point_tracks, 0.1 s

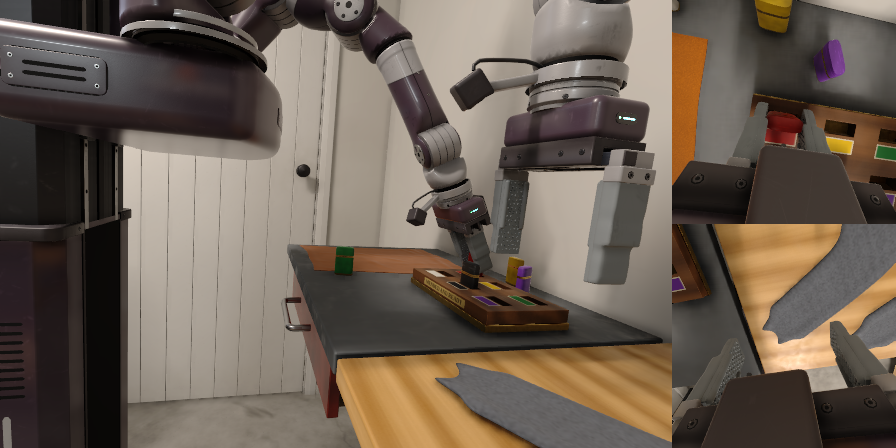R 187 25 300, -8 99 12, 23 13 -97, 94. L 258 69 626, 38 90 21, 22 13 -97, 35. Base. Camera 978, 7 -99 -12
0: (567.9, 112.0, 0.285)
1: (501.5, 239.8, 0.355)
2: (612.0, 268.3, 0.245)
10: (454.5, 200.8, 0.601)
11: (483.9, 263.7, 0.600)
12: (465.6, 256.8, 0.653)
base: (0.000, 0.000, 0.000)

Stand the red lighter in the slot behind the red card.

0: (567.6, 112.0, 0.286)
1: (501.4, 239.8, 0.355)
2: (611.8, 268.1, 0.245)
10: (454.5, 200.7, 0.601)
11: (482.2, 262.9, 0.605)
12: (467.1, 257.2, 0.648)
